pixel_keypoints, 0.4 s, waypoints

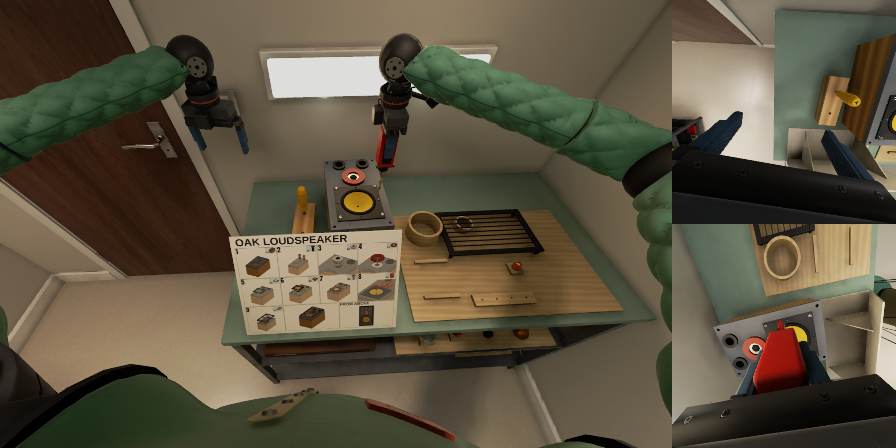R 132 -199 694, 1 62 79, 8 78 -61, 42. L -301 -207 711, 0 63 78, 99 10 -8, 110. Base. Camera 780, 0 -63 -78

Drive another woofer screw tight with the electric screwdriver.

R563343437552400443557420449 L371318502411386502365381502 B500500500
